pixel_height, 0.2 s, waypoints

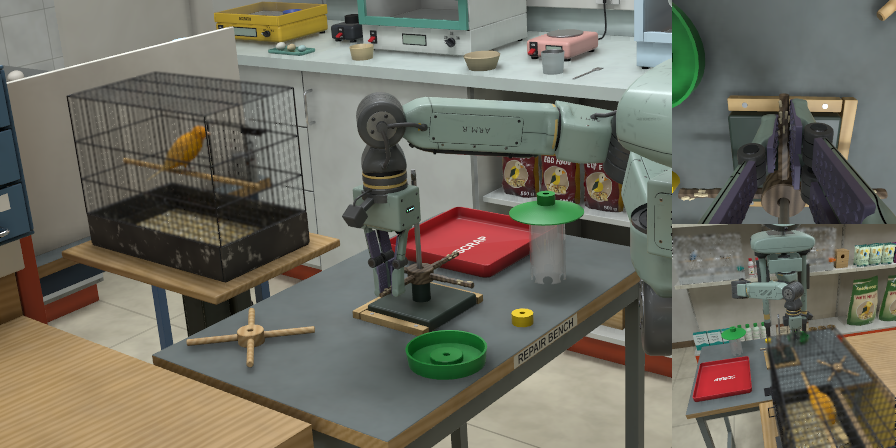R 28 630 1522, -1 100 0, -75 0 66, 8. Base. Camera 701, -3 33 94, 100 9 0

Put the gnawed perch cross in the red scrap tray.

R389257110500500500492 B500500500
